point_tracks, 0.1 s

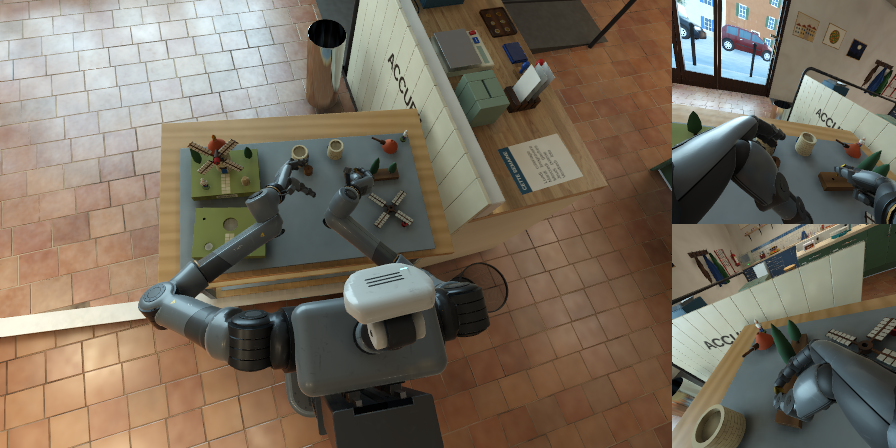R 70 -184 1264, -30 -54 79, 94 0 35, 0, tips 16 36 123, 24 58 125, 6 45 63, -13 42 57. L -93 -149 1163, 69 2 72, 30 90 -32, 96, tips 17 13 122, 29 -106 123, 6 -107 125, -18 -107 121. Base. Camera 1184, 10 -35 -93
0: (367.3, 186.4, 1.170)
1: (352.2, 170.5, 1.261)
2: (357.4, 170.8, 1.268)
3: (0.016, 0.036, 0.123)
4: (0.024, 0.058, 0.125)
5: (0.006, 0.045, 0.063)
6: (-0.013, 0.042, 0.057)
10: (276.1, 172.4, 1.077)
11: (311.1, 192.7, 1.145)
12: (301.2, 161.9, 1.182)
13: (0.017, 0.013, 0.122)
14: (0.029, -0.106, 0.123)
15: (0.006, -0.107, 0.125)
16: (-0.018, -0.107, 0.121)
base: (0.000, 0.000, 0.000)

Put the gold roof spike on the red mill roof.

0: (367.7, 185.5, 1.166)
1: (352.5, 169.6, 1.257)
2: (357.7, 169.9, 1.264)
3: (0.019, 0.047, 0.120)
4: (0.023, 0.047, 0.121)
6: (-0.013, 0.042, 0.058)
10: (276.2, 172.5, 1.077)
11: (311.2, 192.7, 1.145)
12: (301.2, 161.9, 1.182)
